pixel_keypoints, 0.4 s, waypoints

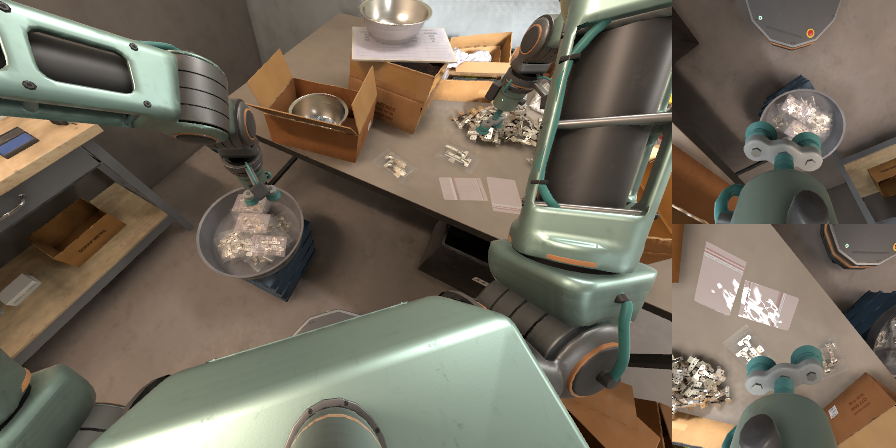R 398 -251 584, 0 49 87, -86 44 -25, 40. L -166 -59 507, 0 48 88, -96 23 -12, 40. Camera 1431, 0 -48 -88

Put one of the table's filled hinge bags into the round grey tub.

R698247559668314554659329545 L359422457375483465403474466
